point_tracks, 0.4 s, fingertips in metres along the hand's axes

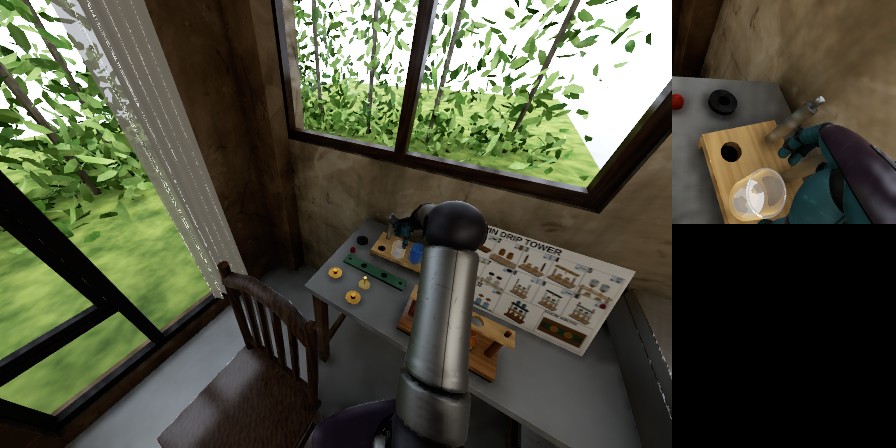R 274 64 946, 0 79 62, -11 -61 78, 68, tips 15 5 124, 24 88 126, 6 88 126, -10 40 66, -22 39 60. Base. Camera 1529, 0 -79 -62
0: (405.2, 215.1, 0.872)
1: (403.4, 245.2, 0.912)
2: (396.4, 231.3, 0.981)
3 thumb: (0.015, 0.005, 0.124)
4 index: (0.024, 0.088, 0.126)
5 middle: (0.006, 0.088, 0.126)
6 ring: (-0.010, 0.040, 0.066)
7 little: (-0.022, 0.039, 0.060)
base: (0.000, 0.000, 0.000)

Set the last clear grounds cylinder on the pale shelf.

0: (405.1, 216.0, 0.875)
1: (403.2, 246.0, 0.915)
2: (396.3, 232.1, 0.984)
3 thumb: (0.015, 0.004, 0.124)
7 little: (-0.021, 0.039, 0.060)
